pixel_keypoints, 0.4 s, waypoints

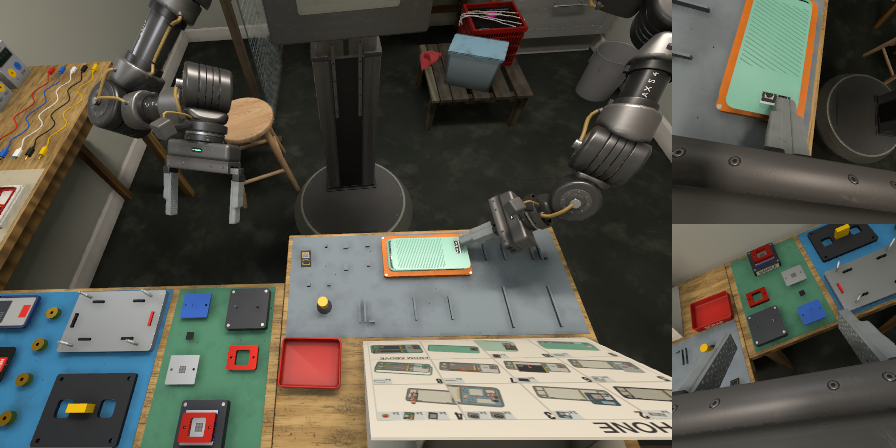R -236 -21 580, -11 98 17, -98 -13 14, 110. L 283 33 710, -66 39 64, 0 -85 52, 0. Camera 675, -6 -52 -85

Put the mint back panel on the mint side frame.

R369378500 L686487492628514493630526493
